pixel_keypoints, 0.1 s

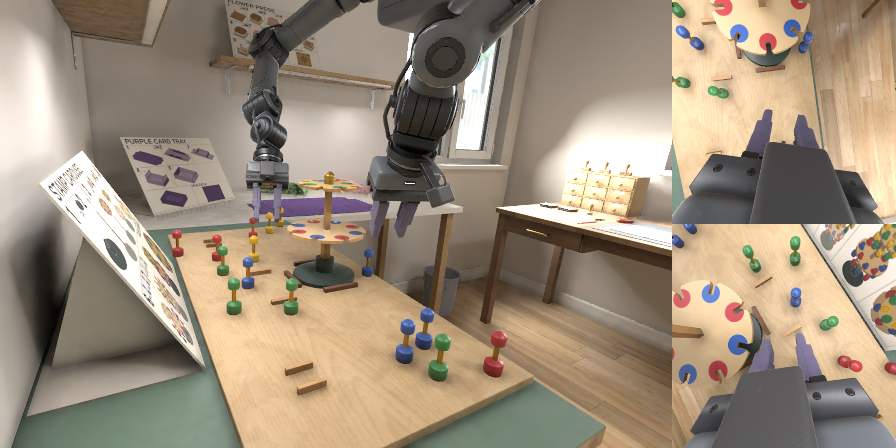R -155 -18 802, 3 96 -29, -99 -2 -17, 33. L 87 5 598, -13 75 65, 98 0 20, 34. Base. Camera 335, 6 -97 -25

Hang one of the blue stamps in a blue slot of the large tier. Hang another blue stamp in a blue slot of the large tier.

R428420463436496459411495463 L587443431582533443550532449 B500500500
